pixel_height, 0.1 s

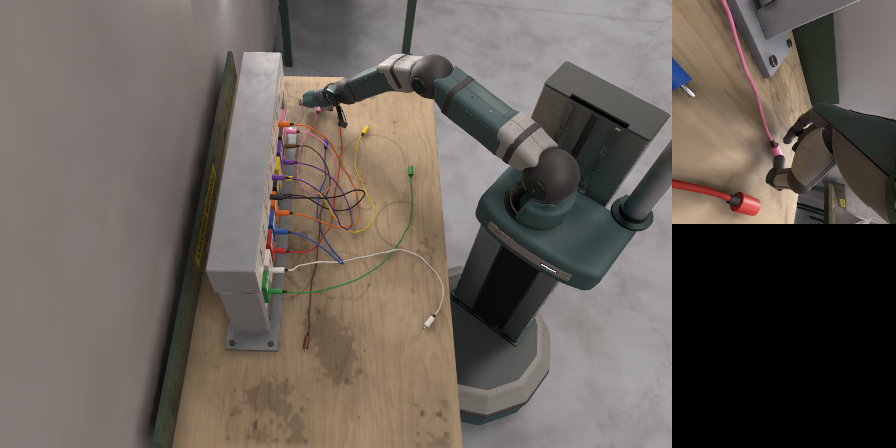R -55 1329 1295, 11 85 51, -98 0 21, 12, tips 18 27 106, 17 66 108, 7 43 74. Base. Camera 1340, 0 84 54, 100 0 0

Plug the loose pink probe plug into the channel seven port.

R318109000500500500494t500504500i501495500m500500500 B500500500
